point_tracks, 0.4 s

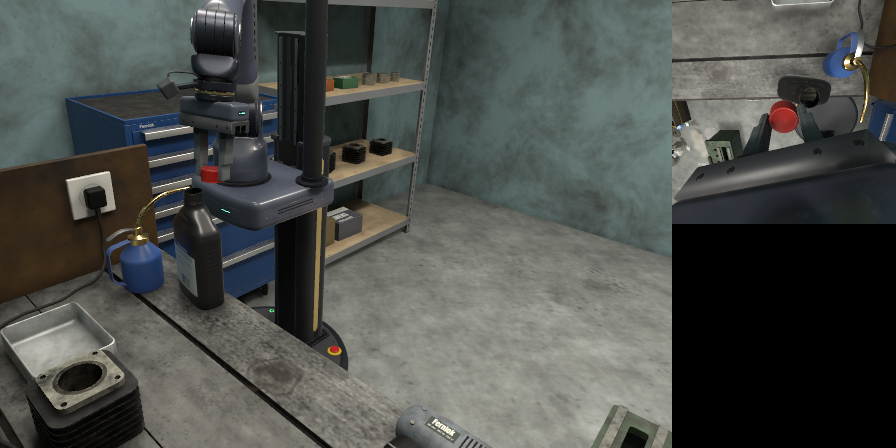R -213 -91 842, -10 95 31, -89 -23 40, 38. Camera 545, 5 -91 -42
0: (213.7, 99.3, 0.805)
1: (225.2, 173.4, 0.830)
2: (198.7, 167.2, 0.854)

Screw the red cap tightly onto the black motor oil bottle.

0: (202.4, 92.9, 0.863)
1: (212.6, 161.9, 0.886)
2: (188.0, 158.8, 0.895)
